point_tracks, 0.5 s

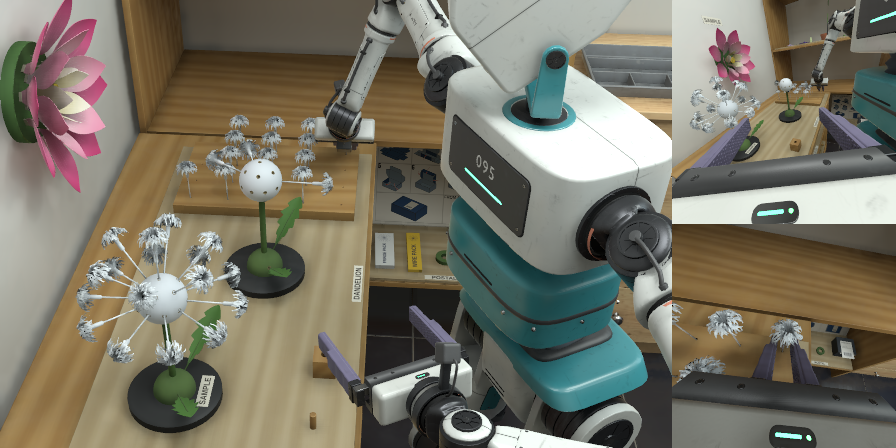R 25 -188 2092, 4 12 99, 100 4 -4, 24. L 49 148 1239, -39 -41 83, 92 -23 32, 128. Base. Camera 1924, 1 -80 -60
0: (344.1, 131.7, 1.973)
1: (336.2, 142.6, 2.093)
2: (354.9, 143.3, 2.091)
10: (410.2, 376.6, 1.140)
11: (417.7, 315.2, 1.263)
12: (321.3, 343.9, 1.216)
base: (0.000, 0.000, 0.000)

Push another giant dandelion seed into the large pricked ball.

0: (344.4, 132.0, 1.974)
1: (341.5, 143.1, 2.094)
2: (350.0, 143.4, 2.093)
10: (410.1, 376.8, 1.140)
11: (417.8, 315.2, 1.263)
12: (321.3, 343.8, 1.215)
